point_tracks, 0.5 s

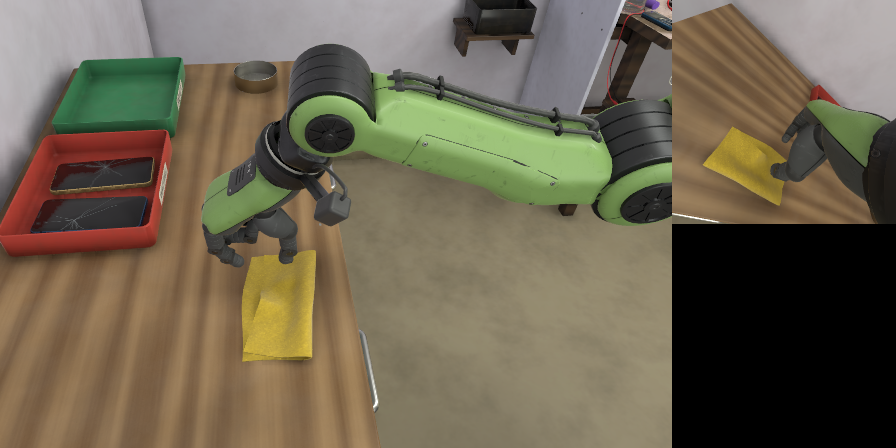R -83 36 570, 13 58 80, -99 7 10, 24, tips 15 20 124, 15 74 126, 7 44 74, -10 40 66. Camera 507, 2 -73 -68
0: (226.9, 185.4, 0.473)
1: (278.7, 254.2, 0.568)
2: (239.5, 256.8, 0.572)
3: (0.015, 0.020, 0.124)
4: (0.015, 0.074, 0.126)
5: (0.007, 0.044, 0.074)
6: (-0.010, 0.040, 0.066)

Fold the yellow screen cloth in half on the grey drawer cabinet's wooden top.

0: (339.0, 140.2, 0.444)
1: (340.6, 226.9, 0.542)
2: (290.8, 217.3, 0.536)
3: (0.015, 0.012, 0.124)
4: (0.015, 0.082, 0.126)
5: (0.006, 0.044, 0.073)
6: (-0.010, 0.041, 0.065)
